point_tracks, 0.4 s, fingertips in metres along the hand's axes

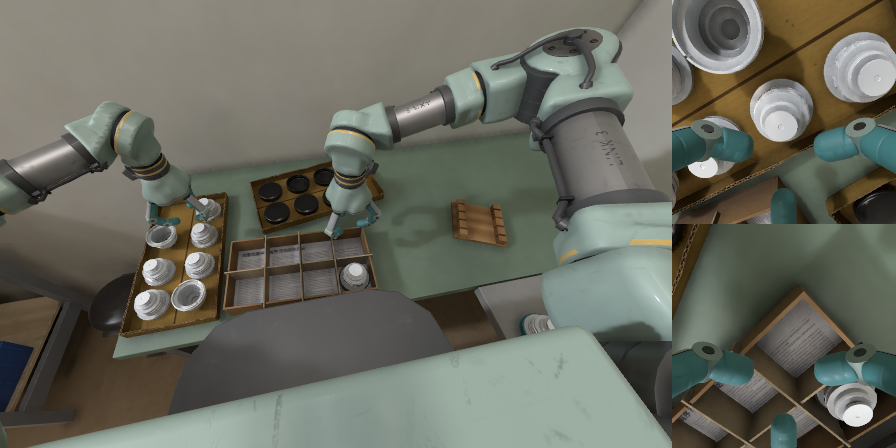R 27 1 596, 0 58 81, 39 75 -54, 44, tips 0 -30 133, 26 15 133, -26 15 132. L -359 -19 614, 0 58 81, -19 -80 57, 44, tips 0 30 133, 26 -15 132, -26 -15 132. Base. Camera 590, 0 -58 -81
0: (348.2, 188.5, 0.499)
1: (340.7, 213.6, 0.614)
2: (351.9, 233.7, 0.579)
3 thumb: (0.000, -0.030, 0.133)
4 index: (0.026, 0.015, 0.133)
5 middle: (-0.026, 0.015, 0.132)
10: (162.2, 180.3, 0.516)
11: (191.4, 205.5, 0.632)
12: (187.6, 225.8, 0.596)
13 thumb: (0.000, 0.030, 0.133)
14 index: (0.026, -0.015, 0.132)
15 middle: (-0.026, -0.015, 0.132)
base: (0.000, 0.000, 0.000)

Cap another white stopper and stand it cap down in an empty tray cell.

0: (337.0, 147.6, 0.574)
1: (329.1, 177.8, 0.686)
2: (344.3, 191.1, 0.658)
4 index: (0.026, 0.015, 0.132)
10: (162.1, 180.2, 0.516)
11: (191.4, 205.4, 0.632)
12: (187.5, 225.7, 0.595)
13 thumb: (0.000, 0.030, 0.132)
15 middle: (-0.026, -0.015, 0.133)
